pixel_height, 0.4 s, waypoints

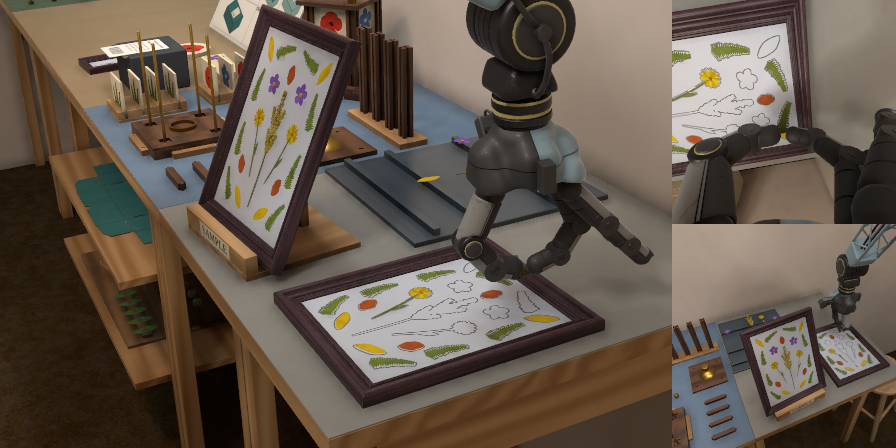R 185 512 921, 7 100 2, 97 -7 24, 5, tips 0 -16 159, 30 118 162, 0 12 161, -30 120 161. Camera 560, -2 44 90, 100 4 0

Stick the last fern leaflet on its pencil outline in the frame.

R533293026500489500495t500502499i500499501m500496498r500502499
